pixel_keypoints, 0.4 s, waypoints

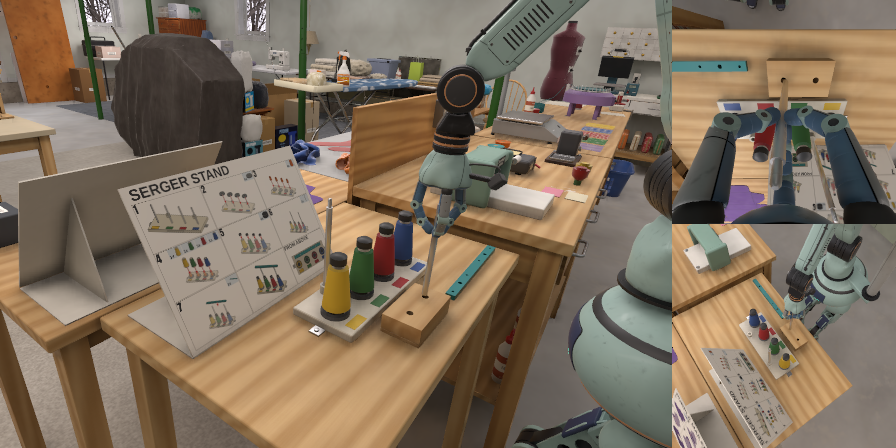R 186 10 782, -6 91 40, -91 12 -41, 6, tips 0 -13 144, 8 4 143, -9 6 143. Camera 505, 5 -91 -41

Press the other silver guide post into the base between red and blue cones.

R599324557594417552585417555t500515491i483490487m518488487
